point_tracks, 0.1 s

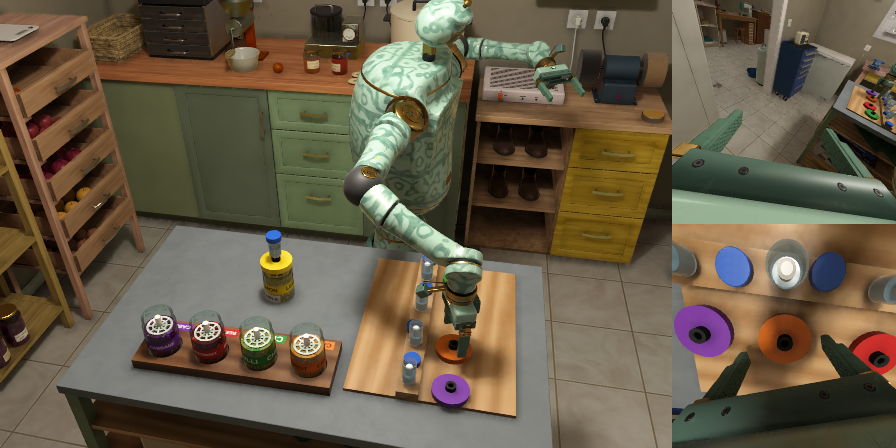R 279 260 1450, 2 82 58, -13 -57 81, 99. L 759 -427 2046, 28 79 -54, -96 18 -22, 110. Base. Camera 1125, -3 -82 -58
0: (459.0, 295.9, 1.381)
1: (461.5, 352.9, 1.402)
2: (447.1, 316.6, 1.498)
10: (547.7, 69.9, 2.111)
11: (547.3, 96.5, 2.031)
12: (581.7, 91.1, 2.060)
base: (0.000, 0.000, 0.000)

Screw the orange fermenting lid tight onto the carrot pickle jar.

0: (457.2, 301.4, 1.391)
1: (460.4, 357.9, 1.412)
2: (446.0, 321.5, 1.508)
